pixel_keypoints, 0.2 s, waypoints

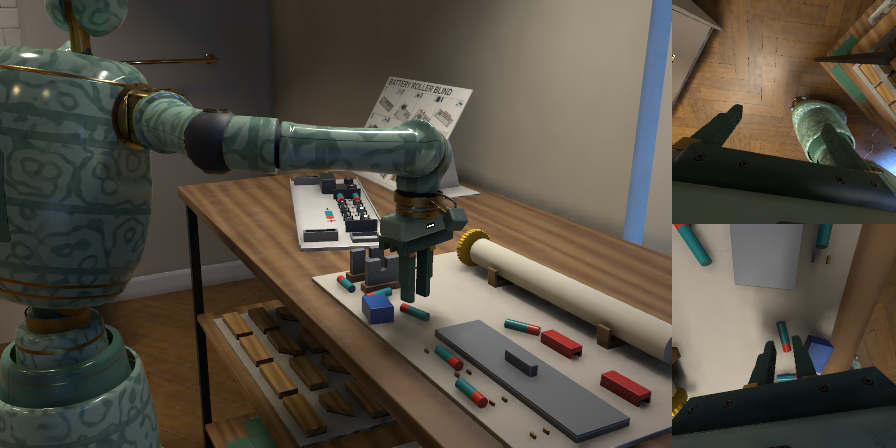R 118 99 1001, 1 95 30, -74 21 -65, 24. L -677 -231 1819, 1 95 30, 81 17 -56, 110. Base. Camera 442, -1 -95 -30

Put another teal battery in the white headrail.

R580502506 L244304500 B500500500
